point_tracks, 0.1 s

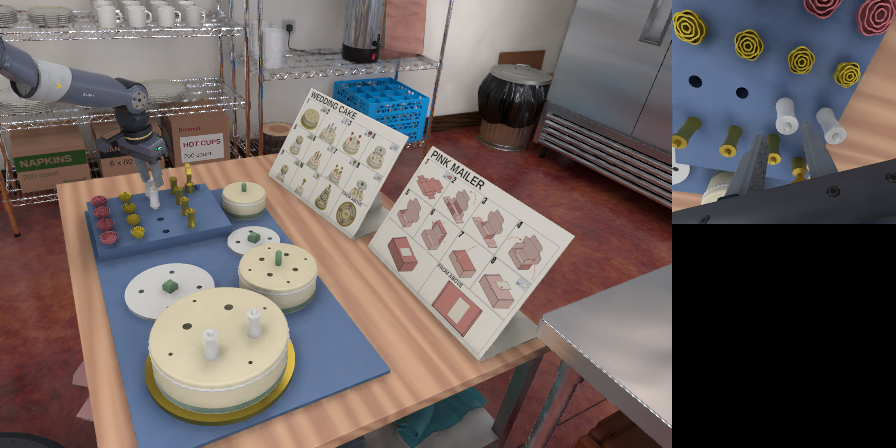R -457 -111 1237, 0 75 66, -88 -32 37, 35. Base. Camera 1502, 9 -84 -53
0: (138.4, 136.2, 1.158)
1: (159.3, 181.3, 1.227)
2: (143.0, 175.1, 1.247)
base: (0.000, 0.000, 0.000)

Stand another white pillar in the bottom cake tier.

0: (140.0, 147.9, 1.178)
1: (160.5, 191.3, 1.248)
2: (144.4, 184.9, 1.268)
